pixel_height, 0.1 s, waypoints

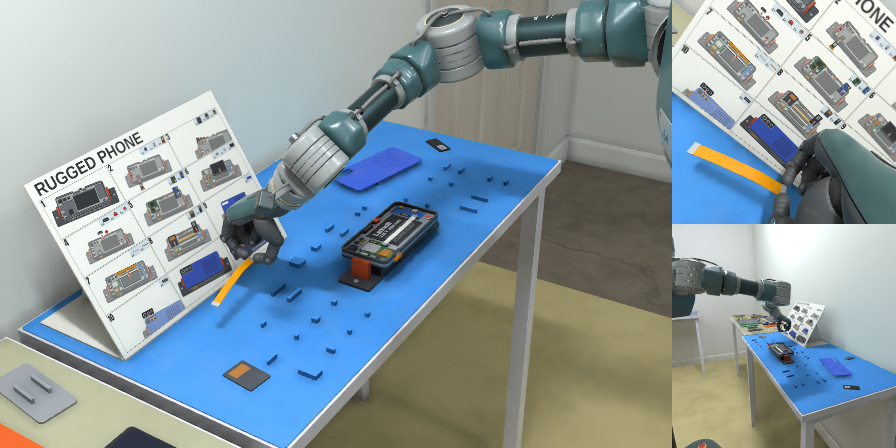R -154 736 1158, -5 100 0, -87 -4 49, 2, tips 18 34 106, 18 58 107, 6 44 68, -10 41 60, -21 40 55. Base. Camera 799, -2 50 86, 100 3 0

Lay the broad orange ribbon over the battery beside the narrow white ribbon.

R296240069494504503499t501502499i501498499m500500501r500499500l500500500 B500500500
